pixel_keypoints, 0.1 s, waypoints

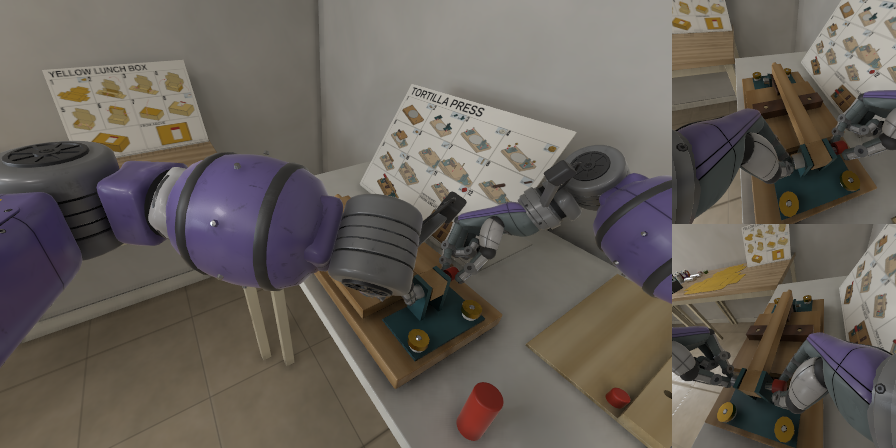R 188 74 486, -49 87 3, -47 -29 83, 6, tips 15 31 124, 16 60 125, 6 45 62, -10 43 56. L 100 103 446, 54 65 53, 47 29 -83, 0, tips 15 -39 124, 18 -50 125, 7 -44 68, -10 -42 61. Base. Camera 443, 0 -81 -59

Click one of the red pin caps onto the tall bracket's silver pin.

R652471497620573502610565491t502516495i503485495m500499501r500499500 L527529499573609496561598504t500496499i500501500m500500501r500500501 B500500500
